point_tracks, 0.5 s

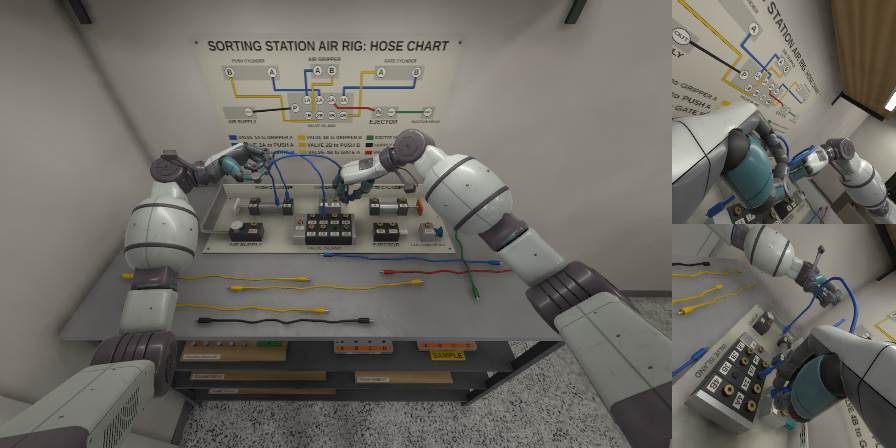R 39 -87 827, -19 46 87, -98 -16 -13, 3, tips 22 47 152, 34 69 154, 9 70 154. L -178 -143 716, 92 37 -10, -37 79 -49, 0, tips 24 -47 134, 28 -65 136, 9 -56 78. Base. Head 0 45. Camera 664, 0 -71 -71
0: (357.7, 170.8, 0.723)
1: (351.1, 195.6, 0.829)
2: (344.0, 194.3, 0.826)
3: (0.022, 0.047, 0.152)
4: (0.034, 0.069, 0.154)
5: (0.009, 0.070, 0.154)
10: (229.6, 154.4, 0.728)
11: (267.2, 172.4, 0.712)
12: (270.8, 167.3, 0.721)
13: (0.024, -0.047, 0.134)
14: (0.028, -0.065, 0.136)
15: (0.009, -0.056, 0.078)
base: (0.000, 0.000, 0.000)
head: (-0.001, 0.785)

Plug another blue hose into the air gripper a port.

0: (335.3, 163.1, 0.794)
1: (331.6, 186.5, 0.900)
2: (325.8, 185.4, 0.898)
3: (0.023, 0.067, 0.145)
4: (0.031, 0.059, 0.149)
5: (0.008, 0.060, 0.149)
10: (229.4, 154.6, 0.727)
11: (267.0, 172.7, 0.711)
12: (270.8, 167.5, 0.721)
13: (0.028, -0.071, 0.120)
14: (0.033, -0.044, 0.120)
